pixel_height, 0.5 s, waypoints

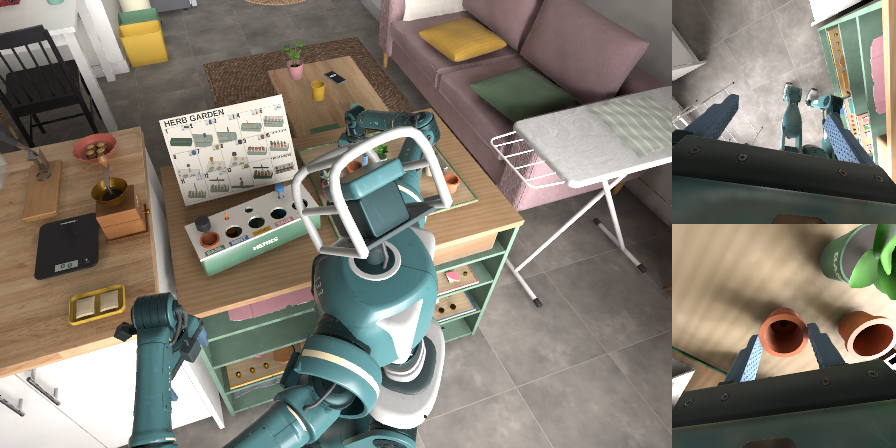R 51 1113 1275, 0 100 0, 95 0 -32, 59. L -311 879 405, 0 100 0, 31 0 95, 110. Base. Camera 1174, -1 75 67, 100 2 0

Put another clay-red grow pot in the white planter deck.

R355161123500500500495 L187366295
